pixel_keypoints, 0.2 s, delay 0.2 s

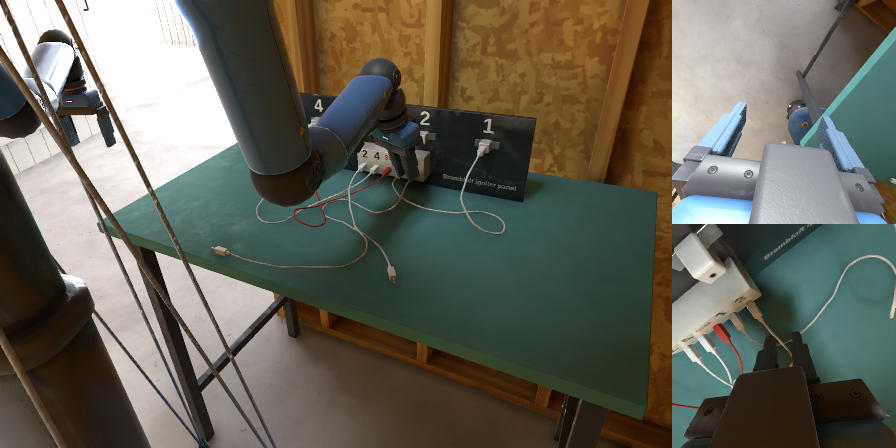R 151 -111 1019, 33 68 66, 59 39 -70, 22. L -607 -208 1196, 7 85 53, 98 5 -21, 94. Base. Camera 546, -7 -85 -53

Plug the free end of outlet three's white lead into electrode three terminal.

R547366452565439437566453429 L240303500 B500500500
